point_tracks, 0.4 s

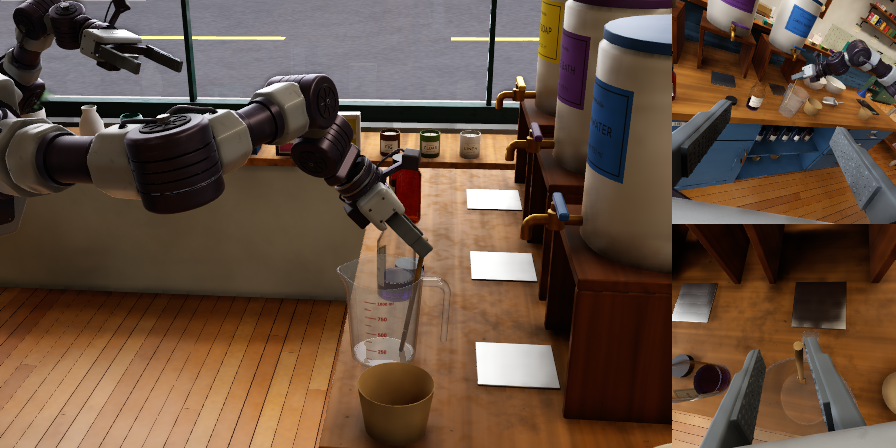R 129 32 1264, 65 63 42, 19 40 -90, 40. L -334 -292 1557, 82 42 -39, -50 18 -85, 104. Camera 719, -2 -92 -40
0: (370.2, 192.5, 1.214)
1: (415.5, 235.8, 1.291)
2: (426.9, 252.7, 1.238)
10: (108.0, 42.9, 1.605)
11: (130.6, 65.4, 1.505)
12: (176.5, 63.8, 1.610)

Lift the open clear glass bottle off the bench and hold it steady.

0: (352.3, 166.0, 1.209)
1: (393.4, 204.0, 1.308)
2: (415.5, 229.7, 1.220)
10: (107.5, 42.9, 1.604)
11: (130.1, 65.3, 1.505)
12: (176.0, 63.7, 1.609)
